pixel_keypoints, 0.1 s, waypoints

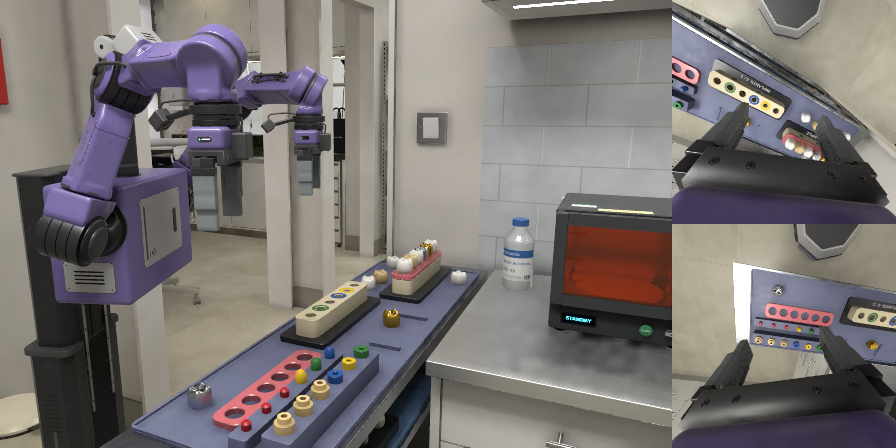R -162 -14 781, 1 98 21, 12 -21 97, 94. L -57 -83 1212, 1 98 21, 12 -21 97, 94. Base. Camera 445, -1 -98 -21

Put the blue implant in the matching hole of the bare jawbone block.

R380356500 L472360500 B539499473
